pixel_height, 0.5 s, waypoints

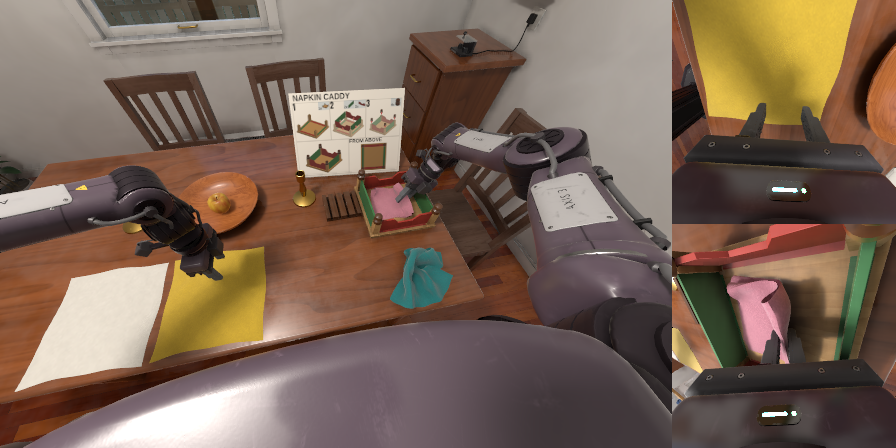R 237 627 528, -46 88 -10, 87 47 17, 11. L -311 554 237, 0 100 0, -19 0 98, 50. Base. Head -12 56. Camera 665, 0 83 56, 100 0 0

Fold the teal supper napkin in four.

R401197043500500500515 L217265111 B500500500
